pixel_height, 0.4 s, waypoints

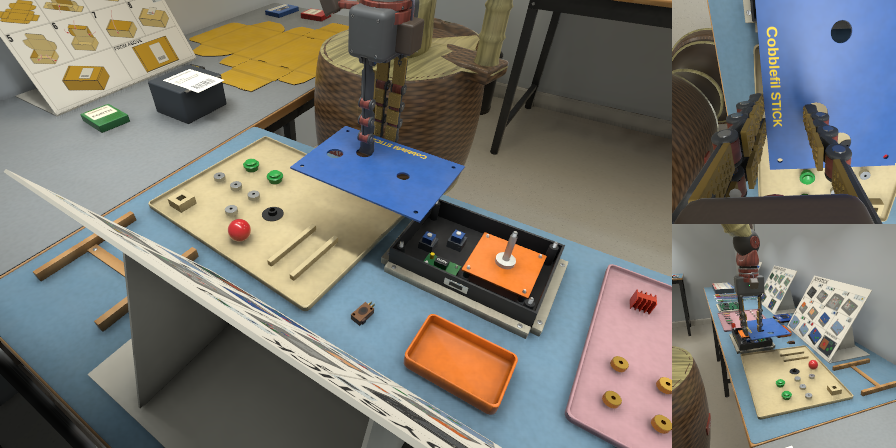R 55 318 557, -2 100 0, -57 -1 -82, 37. Camera 457, -1 66 75, 100 1 0

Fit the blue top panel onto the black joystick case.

R473169122499500498491
